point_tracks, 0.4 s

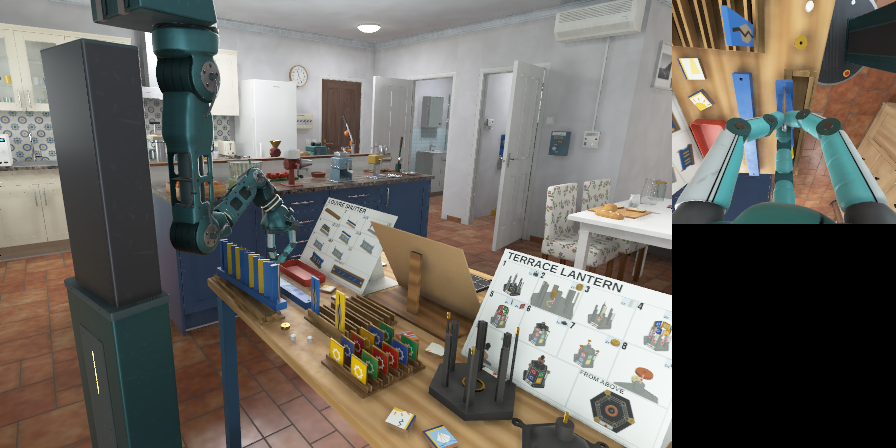R -172 102 1205, -2 97 25, -98 3 -17, 0, tips 0 -8 152, 8 4 152, -6 4 152. Base. Camera 589, 2 -97 -25
0: (276.9, 218.1, 1.176)
1: (281.0, 256.9, 1.207)
2: (274.2, 257.2, 1.204)
3: (0.000, -0.008, 0.152)
4: (0.008, 0.004, 0.152)
5: (-0.006, 0.004, 0.152)
base: (0.000, 0.000, 0.000)

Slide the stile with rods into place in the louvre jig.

0: (276.7, 216.8, 1.174)
1: (284.2, 255.6, 1.207)
2: (270.8, 256.1, 1.200)
3: (0.000, 0.013, 0.139)
4: (-0.017, -0.010, 0.133)
5: (0.019, -0.011, 0.132)
